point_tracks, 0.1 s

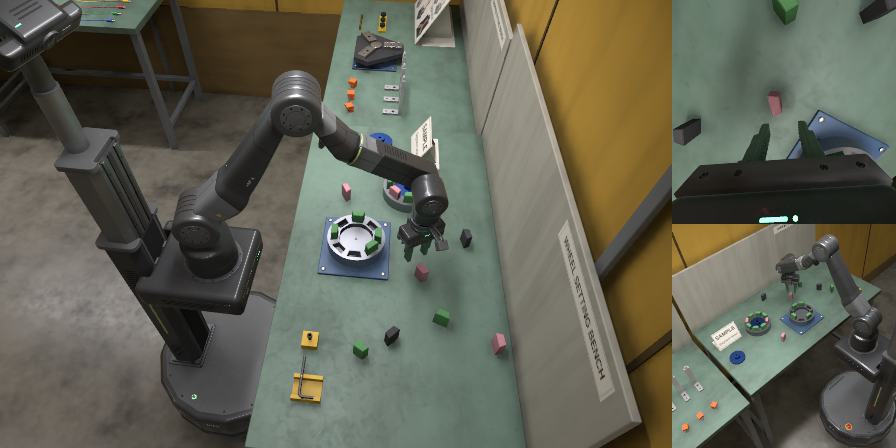R 214 78 1222, -1 63 78, -90 34 -28, 40. Base. Camera 1949, 0 -64 -77
0: (421.8, 224.0, 1.129)
1: (424.4, 248.3, 1.231)
2: (405.4, 256.2, 1.214)
base: (0.000, 0.000, 0.000)

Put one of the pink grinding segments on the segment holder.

0: (428.3, 231.0, 1.129)
1: (430.1, 254.1, 1.232)
2: (412.4, 263.8, 1.212)
